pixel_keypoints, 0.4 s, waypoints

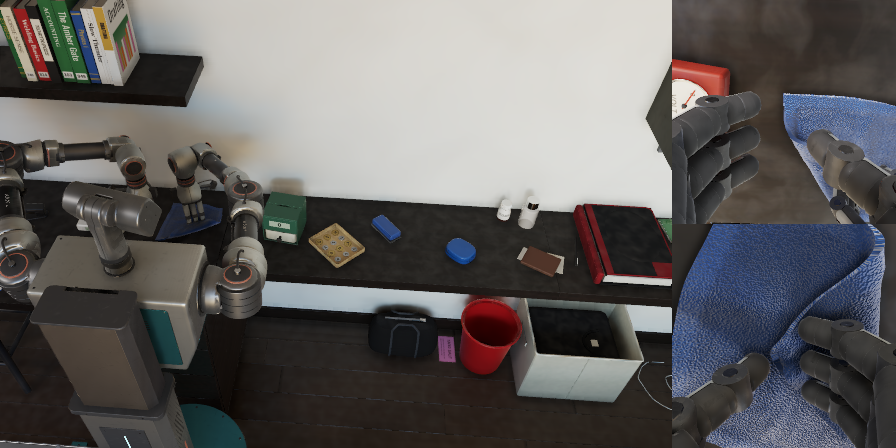R -491 -30 2062, 0 74 68, 37 63 -68, 19, tips 0 -19 144, 23 18 146, 0 18 146, -23 18 146. L -608 -21 1923, -2 71 71, 11 -70 70, 29, tips 0 24 145, 23 -23 146, 0 -23 146, -23 -23 146. Base. Camera 1476, 2 -70 -71

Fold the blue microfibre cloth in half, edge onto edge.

R352445500358483498359489503t500508498i500495499m500495499r500495499 L304448500314479502309499498t500500500i500500500m500500500r500500500 B500500500
